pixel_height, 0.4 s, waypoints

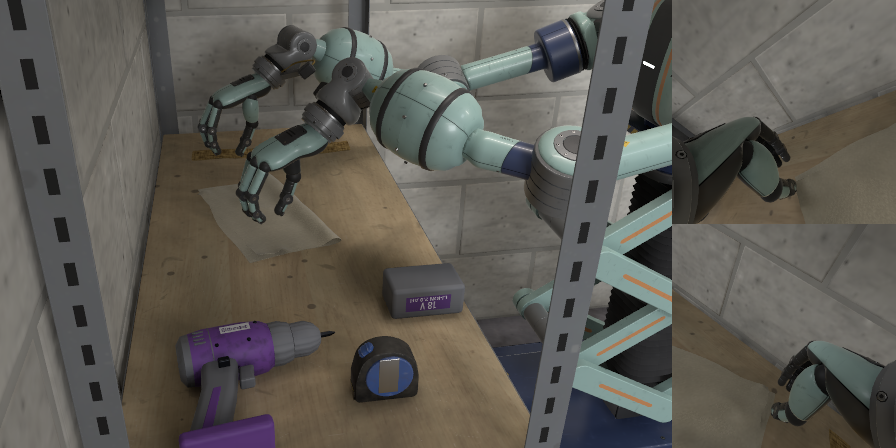R -190 457 1146, -16 97 -16, -92 -20 -33, 26, tips 15 27 124, 21 67 125, 4 67 125, -13 68 122. L -101 457 910, -17 98 -5, 85 17 49, 26, tips 14 -26 124, 21 -67 125, 4 -68 126, -12 -67 122. Camera 534, 0 47 88, 100 0 0

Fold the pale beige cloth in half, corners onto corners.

R201181027494504540499t500501500i500500500m500499500r500500500 L266241021493500511501t500500500i500500500m500500500r500500500
